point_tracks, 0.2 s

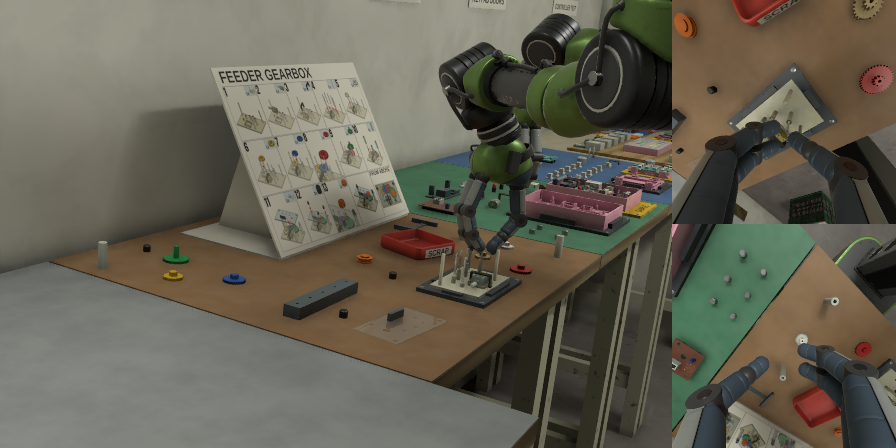R 300 -83 1529, -8 97 25, 25 26 -93, 31, tips 0 -25 146, 12 23 147, -12 23 146. L 213 25 1295, -20 98 7, 94 17 28, 8, tips 0 13 145, 12 -12 147, -12 -12 147. Base. Camera 391, 9 -96 -25
0: (522.3, 103.1, 1.500)
1: (506.6, 171.0, 1.553)
2: (519.5, 177.2, 1.506)
3: (0.000, -0.025, 0.146)
4: (0.012, 0.023, 0.147)
5: (-0.012, 0.023, 0.146)
10: (501.9, 157.9, 1.287)
11: (492.9, 242.0, 1.299)
12: (475.4, 238.8, 1.291)
13: (0.000, 0.013, 0.145)
14: (0.012, -0.012, 0.147)
15: (-0.012, -0.012, 0.147)
base: (0.000, 0.000, 0.000)

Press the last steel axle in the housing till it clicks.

0: (522.3, 103.1, 1.500)
1: (506.7, 171.0, 1.553)
2: (519.6, 177.3, 1.506)
10: (494.1, 152.5, 1.277)
11: (491.7, 236.8, 1.297)
12: (473.9, 235.6, 1.288)
